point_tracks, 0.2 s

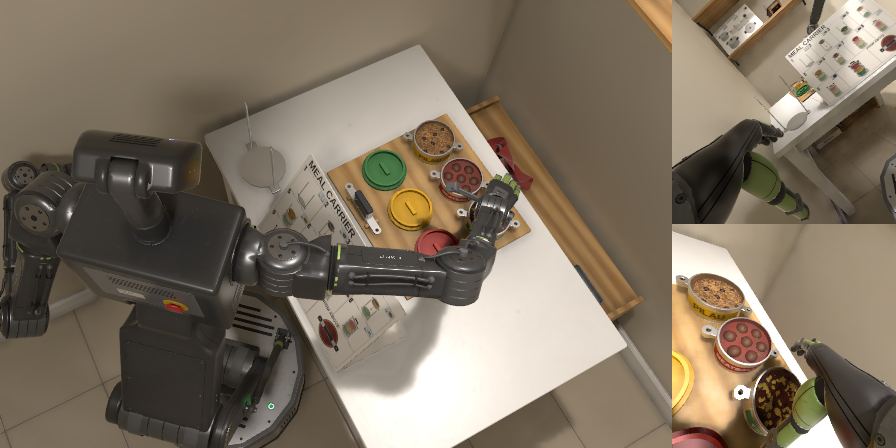R 369 -42 1729, -5 38 92, 52 -78 35, 96, tips 15 -30 112, 21 124 111, 4 126 112, -13 127 108, -30 122 88. L -517 -85 1652, 31 25 92, -87 45 18, 96, tips 15 12 123, 21 -106 124, 4 -106 125, -13 -107 122, -28 -104 102. Base. Camera 1650, 4 -39 -92
0: (496.9, 184.9, 1.618)
1: (473.7, 224.2, 1.708)
2: (494.4, 188.0, 1.749)
3: (0.015, -0.030, 0.112)
4: (0.021, 0.124, 0.111)
5: (0.004, 0.126, 0.112)
6: (-0.013, 0.127, 0.108)
7: (-0.030, 0.122, 0.088)
10: (83.3, 171.1, 1.542)
11: (96.0, 198.3, 1.662)
12: (136.2, 175.7, 1.641)
13: (0.015, 0.012, 0.123)
14: (0.021, -0.106, 0.124)
15: (0.004, -0.106, 0.125)
16: (-0.013, -0.107, 0.122)
17: (-0.028, -0.104, 0.102)
base: (0.000, 0.000, 0.000)

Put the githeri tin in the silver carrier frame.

0: (496.7, 185.0, 1.619)
1: (473.7, 224.3, 1.709)
2: (494.4, 188.0, 1.750)
3: (0.015, -0.032, 0.111)
4: (0.021, 0.125, 0.111)
5: (0.004, 0.125, 0.112)
6: (-0.013, 0.126, 0.108)
10: (83.3, 171.1, 1.541)
11: (96.0, 198.3, 1.662)
12: (136.2, 175.7, 1.641)
